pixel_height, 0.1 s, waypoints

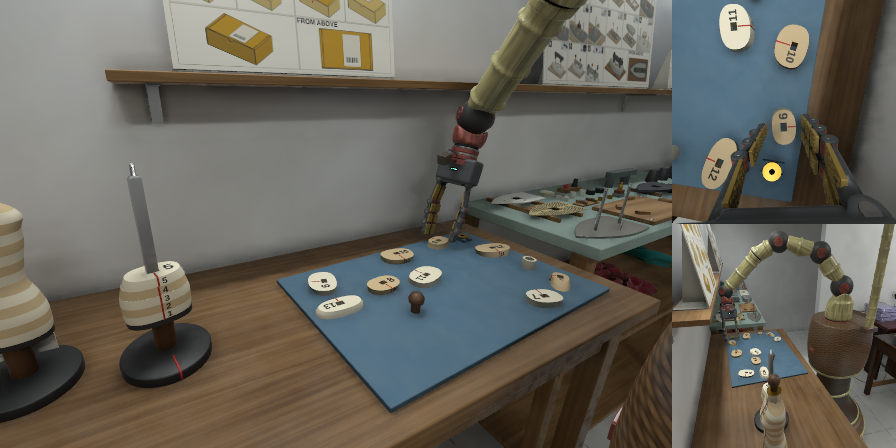R 264 308 804, -23 96 -16, -68 -4 73, 56. Camera 355, 0 34 94, 100 -1 0

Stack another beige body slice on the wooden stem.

R440232041498499499481
